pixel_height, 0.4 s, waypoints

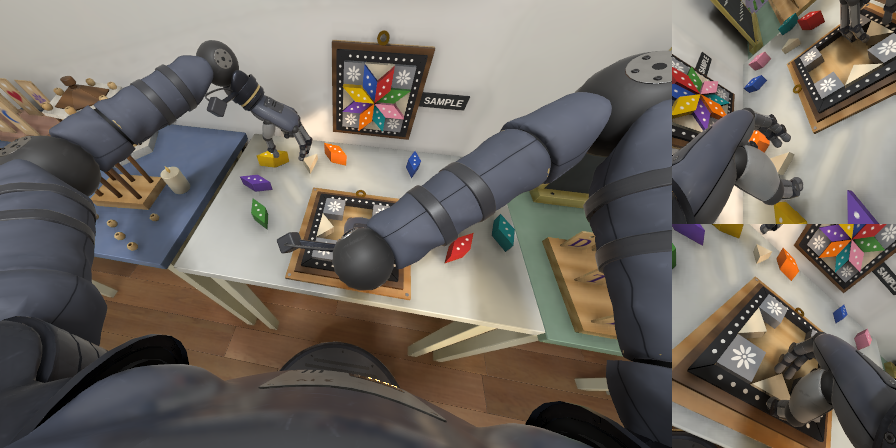R 34 451 232, -1 100 0, 18 0 98, 31, tips 14 20 124, 24 67 125, 6 67 125, -10 43 56, -22 42 51. L -120 394 487, 0 100 1, -100 0 4, 50, tips 15 -15 124, 24 -79 126, 7 -79 125, -10 -40 66, -22 -39 60. Base. Camera 490, 0 83 56, 100 0 0

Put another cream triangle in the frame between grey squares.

R348232089500490499518t501494500i500513500m500513500r500498506l501498506 L260170108499523500501t500501500i500500500m500500500r500500500l500500500 B500500500
